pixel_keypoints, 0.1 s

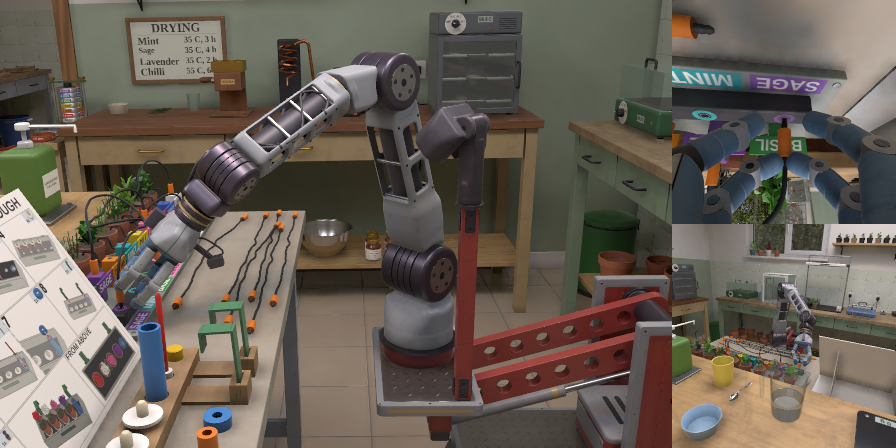R -335 105 1110, -66 74 13, 15 29 -95, 30, tips 18 -23 147, 18 23 147, -18 9 144, -18 -9 144. Base. Camera 1295, -2 -95 -30

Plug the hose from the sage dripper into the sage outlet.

R341518502298590504294609500t500499500i500500500m499487494r500513493 B500500500
